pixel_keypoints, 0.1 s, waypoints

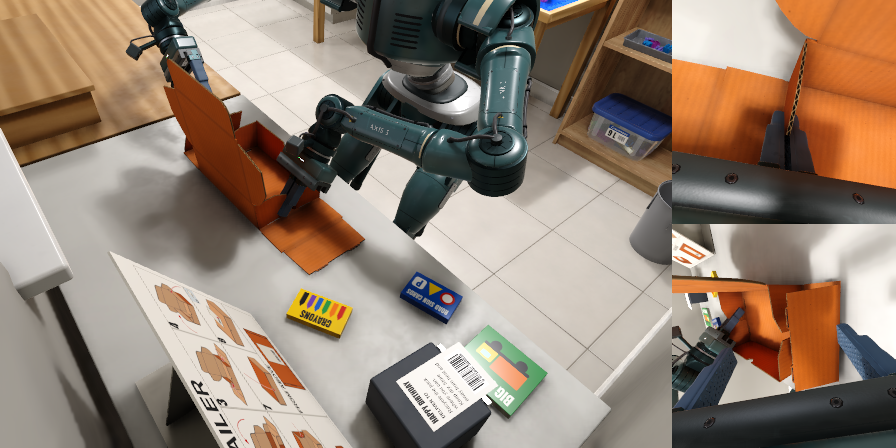R -298 -262 985, 37 93 3, -56 20 80, 106. L -104 -30 896, -51 82 26, -66 -56 50, 2. Base. Camera 653, 5 -69 -72

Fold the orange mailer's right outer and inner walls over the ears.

R341242500372301501353336501 L477399501444473499448480502 B500500500
